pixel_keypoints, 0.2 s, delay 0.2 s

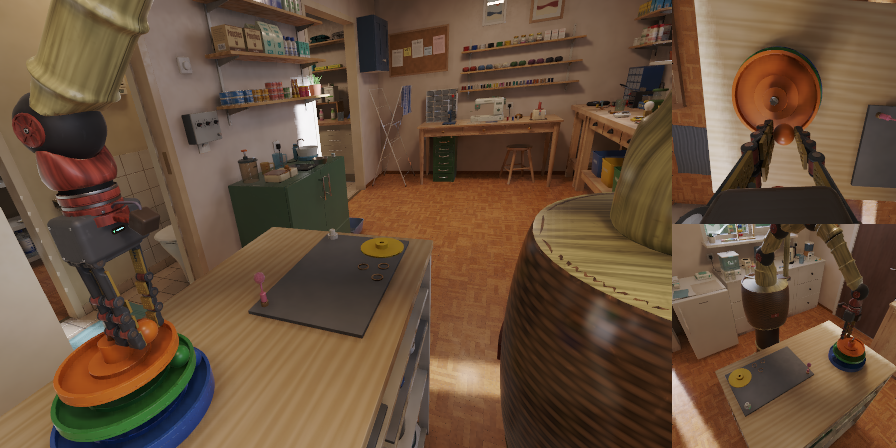R -284 145 476, 10 92 37, 30 -38 87, 33. Base. Camera 458, -10 -92 -37

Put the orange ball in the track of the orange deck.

R284564521300685528323654511 B500500500
